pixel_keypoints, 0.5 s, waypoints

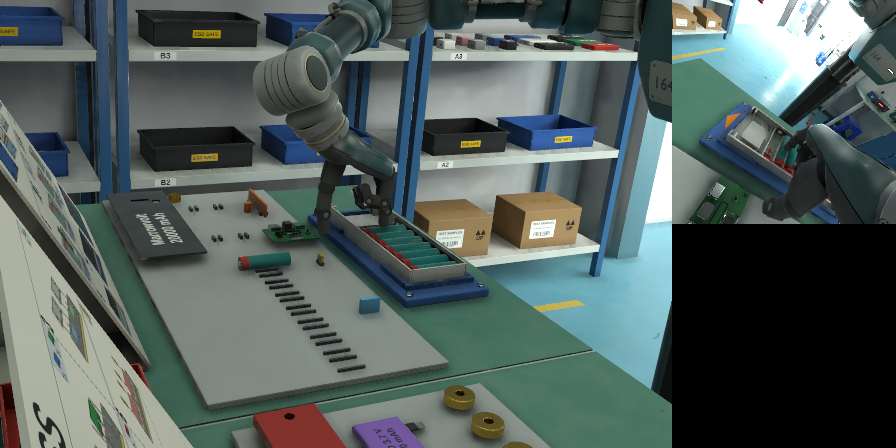R 26 -5 1088, -6 93 37, 91 -11 41, 50, tips 15 2 124, 16 91 126, 6 43 74, -10 40 66, -21 39 59. Base. Camera 419, 7 -93 -35

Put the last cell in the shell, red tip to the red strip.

R514343481479472494534480466t500500500i500501500m500500499r500500499l500500500 B500500500
